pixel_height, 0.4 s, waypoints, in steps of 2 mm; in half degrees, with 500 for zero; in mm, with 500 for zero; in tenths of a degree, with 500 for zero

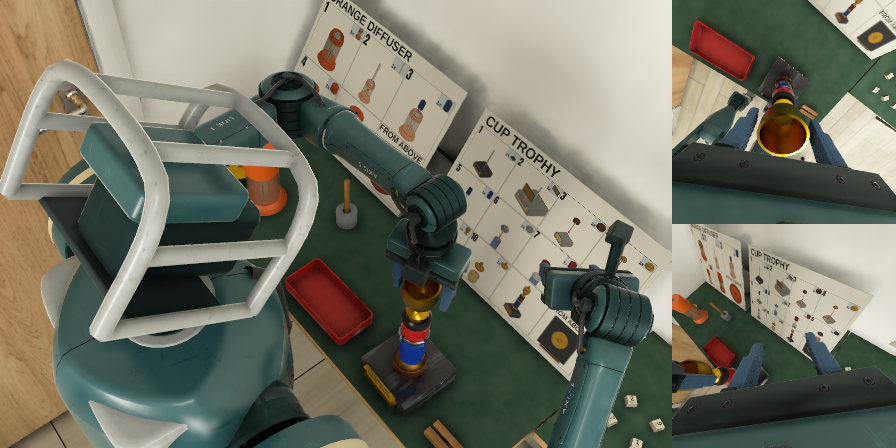R 330 906 599, 4 68 73, 100 0 -5, 59. L 129 982 617, 0 100 0, 85 0 -53, 68. Base. Camera 2021, 0 80 60, 100 0 0

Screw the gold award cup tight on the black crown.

L420289519500400501500 B500500500
